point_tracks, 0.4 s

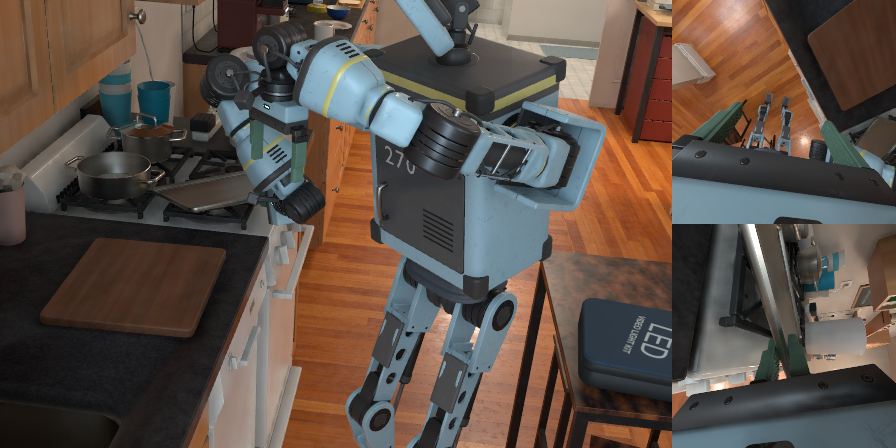R -179 -66 1967, -53 -10 84, -11 -98 -19, 14. L -104 -105 1456, -6 90 43, -62 -38 69, 110. Camera 876, 6 -90 -43
0: (283.4, 199.0, 1.866)
1: (259.9, 202.1, 1.971)
2: (258.0, 187.9, 1.964)
10: (277.7, 95.9, 1.404)
11: (254.6, 150.6, 1.501)
12: (297.6, 175.0, 1.411)

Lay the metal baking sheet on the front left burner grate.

0: (283.1, 214.3, 1.879)
1: (259.7, 214.3, 1.982)
2: (258.6, 206.0, 1.979)
10: (277.6, 95.3, 1.404)
11: (254.5, 150.1, 1.501)
12: (297.5, 174.5, 1.412)
